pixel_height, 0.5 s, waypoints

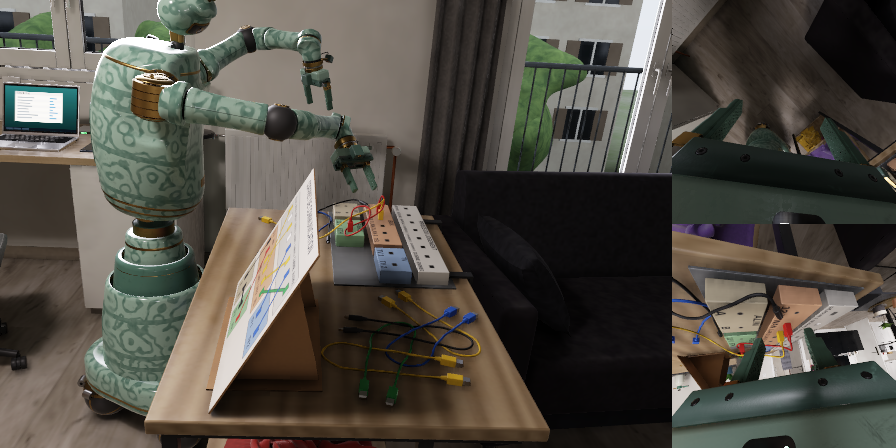R 107 492 1586, 38 66 -65, 86 0 51, 55. L -39 345 2062, 20 97 16, 60 1 -80, 110. Base. Camera 582, 2 36 93, 100 -6 0

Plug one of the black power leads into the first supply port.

R362201046500499500463 L318102237 B500500500
